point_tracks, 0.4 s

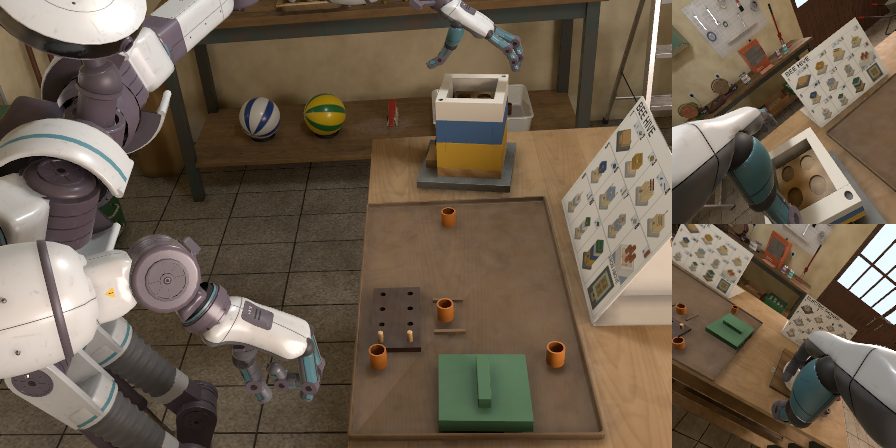R -68 223 1049, 9 82 57, 99 -3 -13, 21, tips 21 29 153, 23 86 155, 9 55 93. L 320 -359 1830, 10 83 56, -96 -7 27, 119, tips 22 39 134, 30 -155 135, 6 -156 136. Base. Camera 1054, -10 -82 -57
0: (271.5, 322.5, 0.981)
1: (269.1, 389.4, 1.052)
2: (299.0, 389.4, 1.047)
3: (0.021, 0.029, 0.153)
4: (0.023, 0.086, 0.155)
5: (0.009, 0.055, 0.093)
10: (472.2, 19.3, 1.763)
11: (442.5, 68.6, 1.849)
12: (502.4, 69.8, 1.811)
13: (0.022, 0.039, 0.134)
14: (0.030, -0.155, 0.135)
15: (0.006, -0.156, 0.136)
base: (0.000, 0.000, 0.000)

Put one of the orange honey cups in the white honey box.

0: (271.3, 322.5, 0.981)
1: (269.0, 389.4, 1.052)
2: (298.8, 389.4, 1.046)
10: (472.2, 19.3, 1.763)
11: (444.7, 68.6, 1.847)
12: (500.0, 69.7, 1.812)
13: (0.022, 0.019, 0.150)
14: (0.022, -0.134, 0.151)
15: (0.007, -0.064, 0.115)
